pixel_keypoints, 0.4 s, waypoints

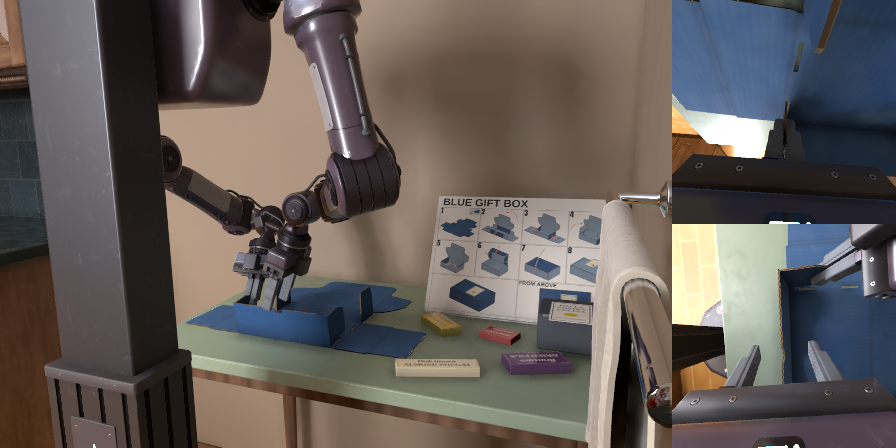R -125 158 1156, -28 91 30, 40 -17 90, 60. L -198 189 1265, -18 94 -30, 91 4 -40, 2. Base. Camera 1226, -3 -98 -17

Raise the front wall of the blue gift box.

R452560508427644508446626508 L424552497416626499410626497 B500500500
